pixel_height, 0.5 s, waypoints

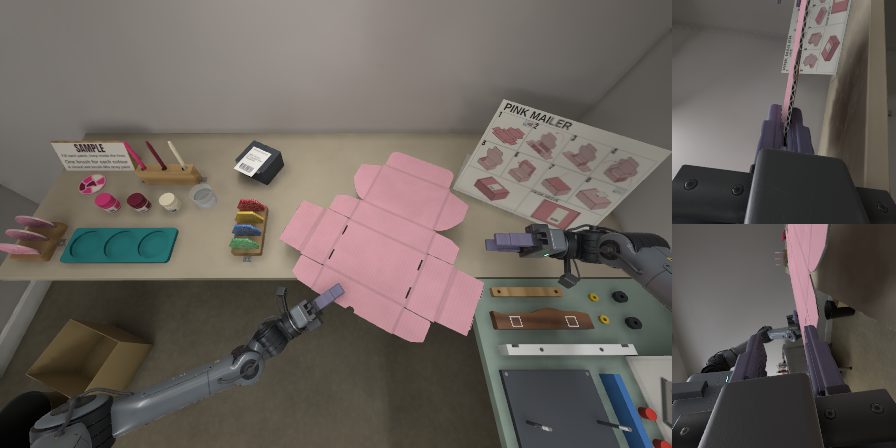R 387 569 253, -99 11 10, 13 98 15, 40. L 6 659 159, 82 -23 52, 14 97 21, 7. Base. Head 0 62. Camera 752, 0 88 47, 100 0 0

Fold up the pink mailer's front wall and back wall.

R495242184 L329293103512522496493 B500500500 E497498
